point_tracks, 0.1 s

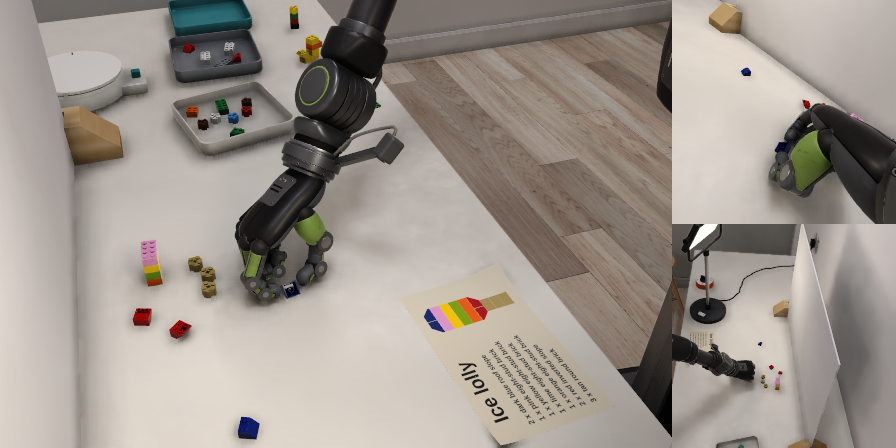R -50 72 753, 18 91 37, -84 33 -42, 12, tips 19 32 97, 20 69 98, 6 50 71, -12 46 64, -26 44 58. Camera 520, -1 -79 -61
0: (264.3, 185.9, 0.709)
1: (301.1, 284.0, 0.760)
2: (275.4, 295.0, 0.746)
3: (0.019, 0.032, 0.097)
4: (0.020, 0.069, 0.098)
5: (0.006, 0.050, 0.071)
6: (-0.012, 0.046, 0.064)
7: (-0.026, 0.044, 0.058)

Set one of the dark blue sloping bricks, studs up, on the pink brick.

0: (257.8, 184.5, 0.723)
1: (300.8, 284.3, 0.761)
2: (275.1, 295.4, 0.747)
3: (0.019, 0.031, 0.098)
